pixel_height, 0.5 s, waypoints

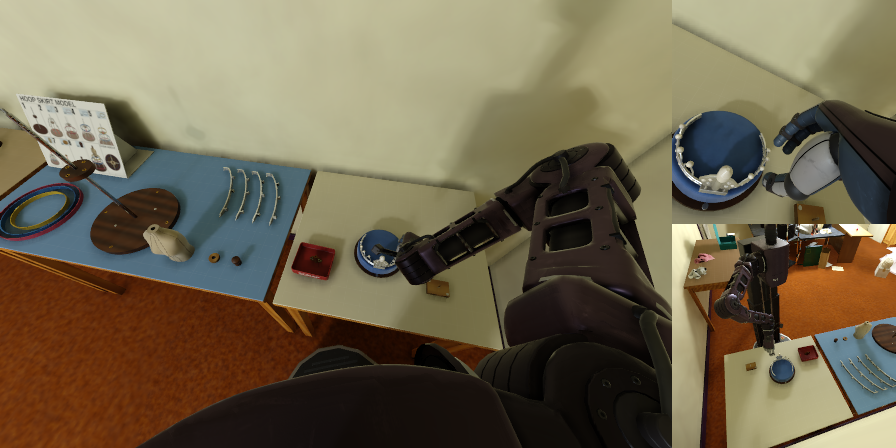R 179 586 301, -10 99 14, 52 -7 85, 29, tips 12 19 104, 20 60 105, 5 60 106, -8 34 55, -18 33 50. Base. Head -10 56. Camera 753, 0 83 56, 100 0 0

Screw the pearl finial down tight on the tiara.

R416248191521461509499t500500500i500500500m500500500r500500500l500500500 B500500500 E500499
